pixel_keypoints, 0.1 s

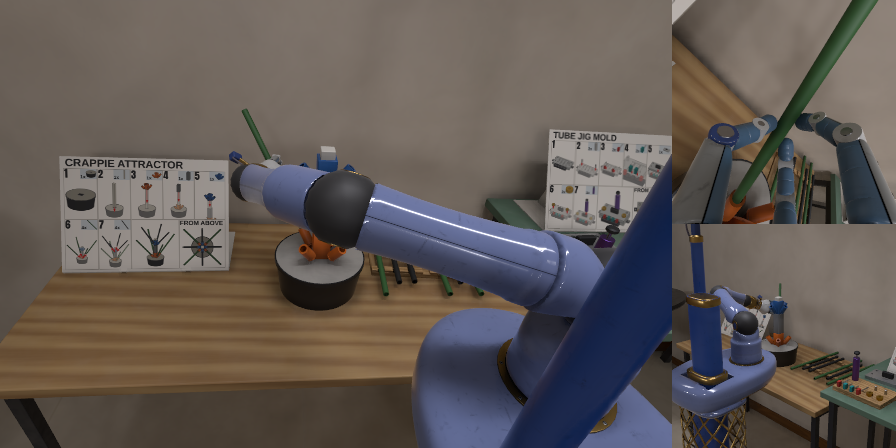R -148 -118 988, 7 -15 99, 90 -41 -13, 23, tips 0 -17 147, 18 12 147, -16 12 147. Base. Camera 704, 8 -84 -53

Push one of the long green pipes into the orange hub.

R431434501434438501450425500t500498500i501500500m497500500 B500500500
